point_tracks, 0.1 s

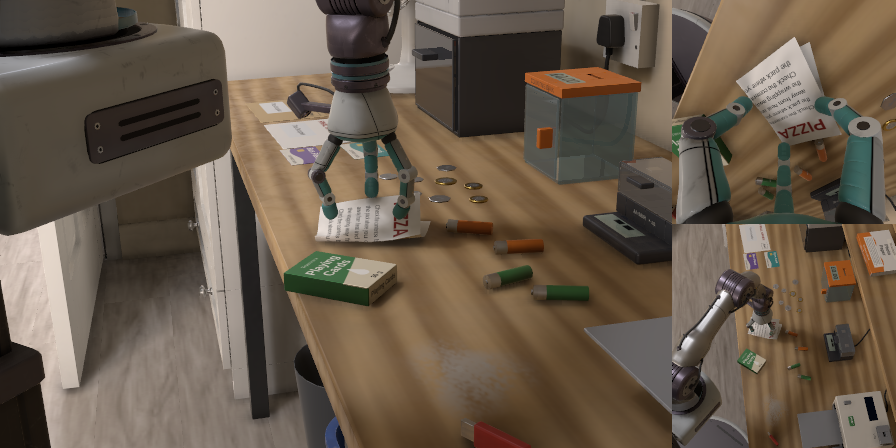R 34 -25 992, 7 92 38, 92 -20 33, 68, tips 0 -42 123, 35 20 123, -35 20 123. Camera 352, -4 -94 -34
0: (360.3, 90.7, 0.947)
1: (328.5, 207.7, 0.978)
2: (403.4, 191.9, 1.007)
3: (0.000, -0.042, 0.123)
4: (0.035, 0.020, 0.123)
5: (-0.035, 0.020, 0.123)

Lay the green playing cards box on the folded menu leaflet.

0: (357.0, 72.9, 0.901)
1: (316.1, 198.5, 0.925)
2: (406.4, 180.0, 0.964)
3: (0.000, -0.053, 0.123)
4: (0.045, 0.026, 0.123)
5: (-0.046, 0.026, 0.123)
